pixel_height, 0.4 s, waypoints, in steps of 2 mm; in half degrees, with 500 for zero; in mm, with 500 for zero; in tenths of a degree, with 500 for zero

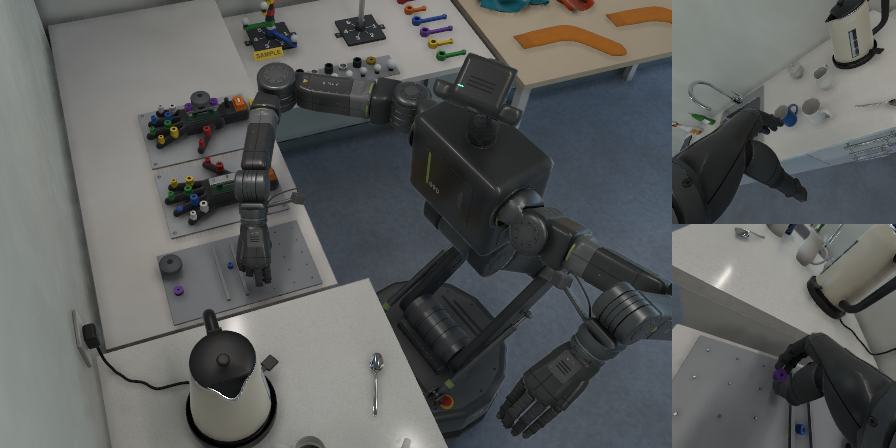R -122 1356 917, 0 100 -2, 6 -2 -100, 14, tips 15 32 124, 24 61 125, 6 61 126, -10 41 60, -21 40 54. L 356 1052 479, 0 100 0, 83 0 55, 96, tips 15 12 123, 21 -106 124, 4 -106 125, -13 -107 122, -28 -104 102. Base. Camera 2250, 3 78 62, 100 -4 0

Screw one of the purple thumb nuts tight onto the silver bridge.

R249237478500510500486t502517495i499492497m500492496r500501497l500501497 L530397599500500500500 B500500500
